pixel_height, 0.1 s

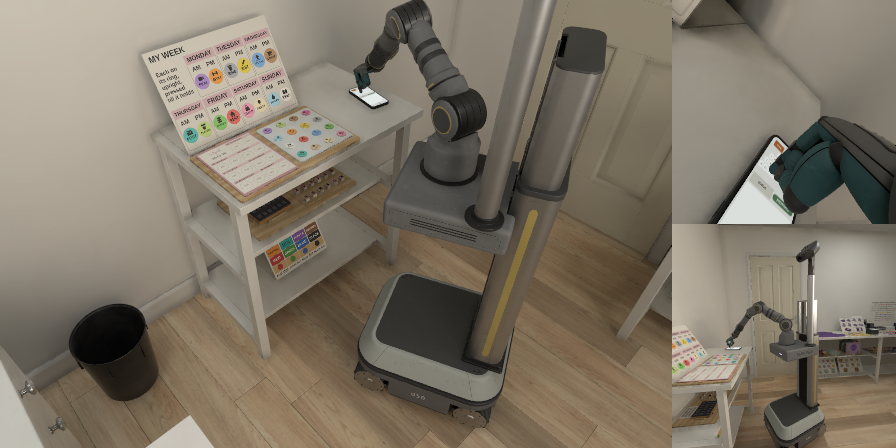R 80 853 1586, 0 100 0, -55 0 83, 0, tips 18 37 67, 15 39 104, 6 37 62. Base. Camera 877, -1 68 73, 100 1 0

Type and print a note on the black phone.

R357089025t500500500i500501500m500500500 B500500500
